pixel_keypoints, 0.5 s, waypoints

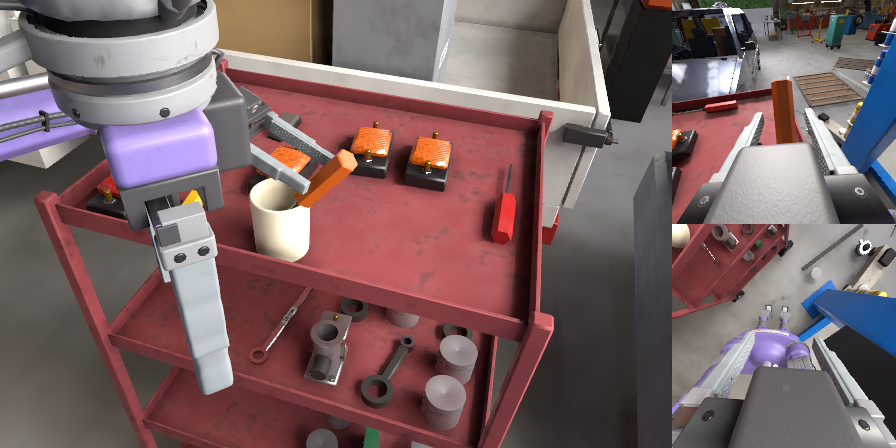R -85 51 302, -2 77 64, 45 58 -68, 80. L -28 -66 635, 82 54 -17, -48 52 -71, 56. Camera 501, 3 -77 -64

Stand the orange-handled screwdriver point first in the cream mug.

R312356500 L354278496409370491448331500
